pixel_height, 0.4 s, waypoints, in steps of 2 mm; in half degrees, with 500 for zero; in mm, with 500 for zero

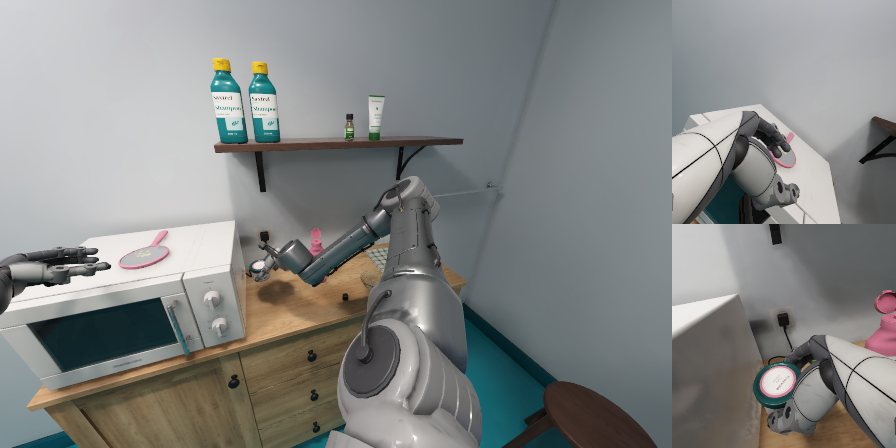R -263 479 664, -69 72 4, 5 0 100, 56, tips 13 14 134, 26 85 135, 7 86 135, -11 47 60. L -483 252 381, 48 31 82, 87 0 -50, 48, tips 13 -19 134, 26 -83 136, 6 -83 135, -11 -44 72. Camera 1425, 0 41 91, 100 0 0

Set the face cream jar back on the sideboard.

R262286434500500500485t500518498i499491499m500493499r500500500 L093260587500500500500t500500500i500500500m500500500r500500500
